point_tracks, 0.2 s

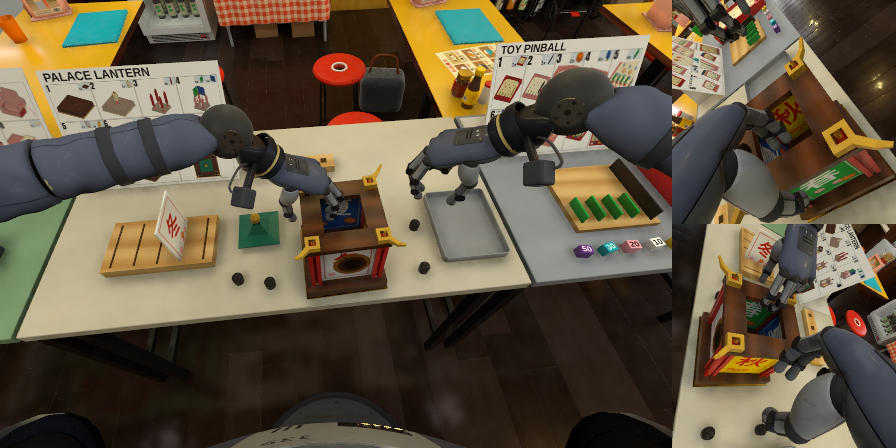R 168 -51 546, 0 56 83, -93 -31 21, 38, tips 15 20 124, 24 73 125, 6 73 125, -10 40 66, -21 39 59. L -47 -19 611, 0 56 83, -99 12 -8, 55, tips 15 -12 125, 24 -82 125, 6 -82 126, -10 -41 66, -21 -40 59. Base. Head 0 56. Camera 694, 0 -56 -83
0: (457.0, 137.4, 0.447)
1: (451.9, 197.8, 0.540)
2: (417.6, 187.8, 0.552)
3: (0.015, 0.020, 0.124)
4: (0.024, 0.073, 0.125)
5: (0.006, 0.073, 0.125)
6: (-0.010, 0.040, 0.066)
7: (-0.021, 0.039, 0.059)
10: (305.3, 168.6, 0.512)
11: (290.2, 215.3, 0.608)
12: (329.6, 210.8, 0.614)
13: (0.015, -0.012, 0.125)
14: (0.024, -0.082, 0.125)
15: (0.006, -0.082, 0.126)
16: (-0.010, -0.041, 0.066)
17: (-0.021, -0.040, 0.059)
base: (0.000, 0.000, 0.000)
head: (-0.002, 0.978)

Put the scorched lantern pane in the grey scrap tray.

0: (457.6, 137.8, 0.447)
1: (452.4, 198.2, 0.540)
2: (418.1, 188.1, 0.552)
3: (0.015, 0.019, 0.124)
4: (0.024, 0.072, 0.125)
6: (-0.010, 0.040, 0.065)
10: (306.1, 172.7, 0.520)
11: (291.1, 218.2, 0.616)
12: (330.1, 213.6, 0.622)
14: (0.024, -0.082, 0.126)
16: (-0.010, -0.041, 0.065)
